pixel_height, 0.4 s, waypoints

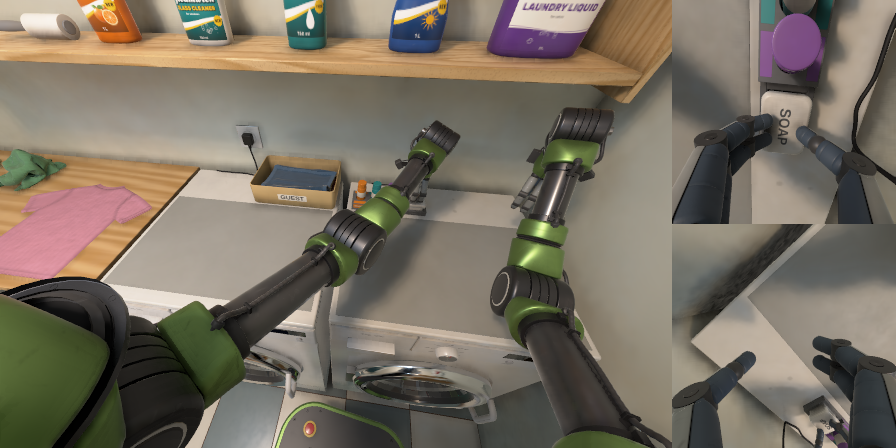R 519 444 514, 0 100 0, -66 0 -75, 62, tips 0 -40 145, 12 39 146, -12 39 146. L 259 523 625, -1 100 -2, 14 2 99, 25, tips 0 22 145, 12 -20 146, -12 -20 147. Base. Camera 583, 0 73 69, 100 0 0

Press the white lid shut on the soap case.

R523197139500500500499t500500500i500499500m500499500 L413195053501500500501t500500500i500500500m500500500 B500500500
